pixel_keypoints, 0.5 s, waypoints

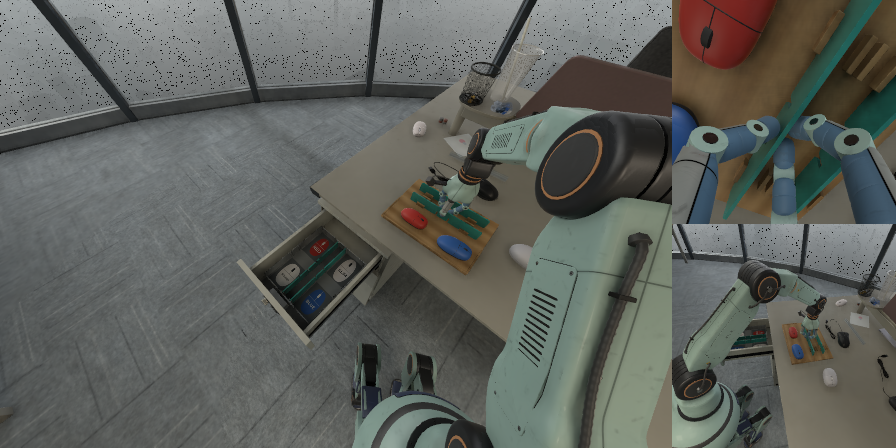R 359 -43 735, -1 56 83, 69 -60 41, 8, tips 0 -13 146, 10 6 147, -11 6 147. Base. Head 9 57. Camera 845, 0 -55 -84

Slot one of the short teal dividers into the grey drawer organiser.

R625441500607482503609477497t500508497i488493495m511493495
